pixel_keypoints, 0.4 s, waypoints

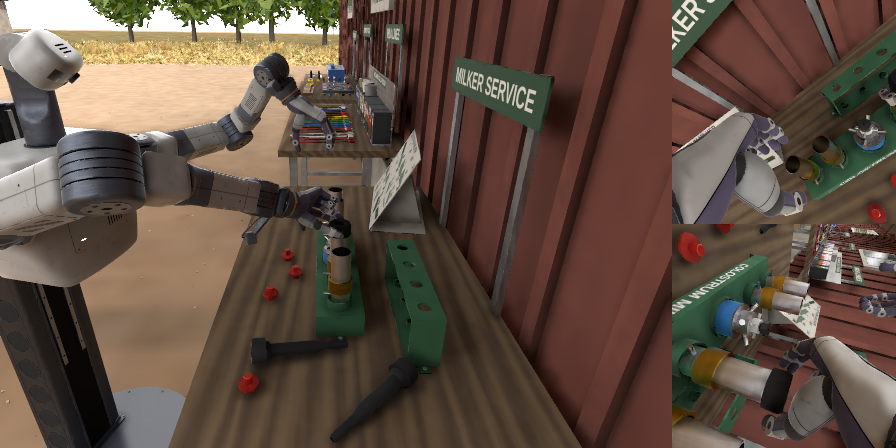R 3 6 978, 85 46 24, -3 -43 90, 64, tips 15 7 124, 24 87 125, 7 86 125, -10 40 66, -22 40 59. L -63 -208 1143, -1 90 43, -100 -2 1, 64, tips 15 -7 124, 21 -87 125, 4 -86 125, -13 -87 122, -28 -88 109. Base. Camera 641, 1 -90 -43

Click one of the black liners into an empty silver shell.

R443422476484479488488462462t500514500i500486500m500486500r500500501l501499501 L475318500459385500492385500t500501500i500500500m499499501r500500500l500500500 B500500500
